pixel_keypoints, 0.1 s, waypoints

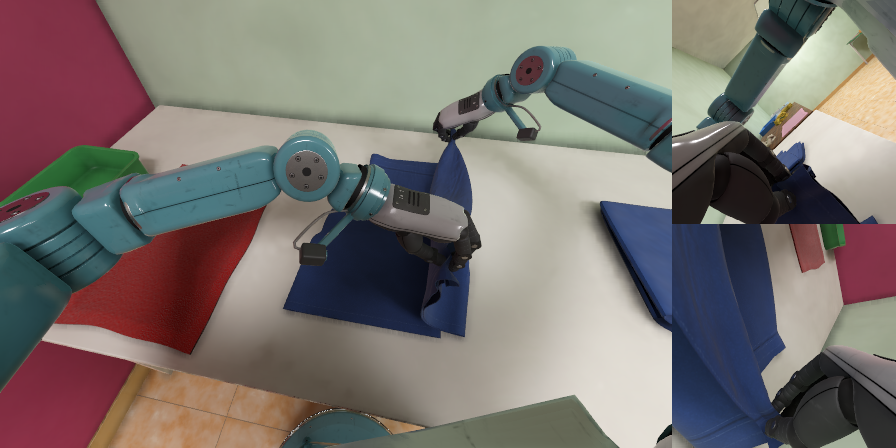R 277 -211 642, 25 15 96, -96 -8 26, 2, tips 14 38 124, 21 55 125, 4 55 125. L 145 52 358, 45 62 65, -87 14 46, 0, tips 11 -44 121, 18 -56 125, 5 -57 125. Base. Head -10 52. Camera 1289, 0 -62 -79

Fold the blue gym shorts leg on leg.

R615326503609368506602367502t502515495i499490496m500496498 L559474545579560531593558531t509476488i502520491m500510495 B500500500 E503500
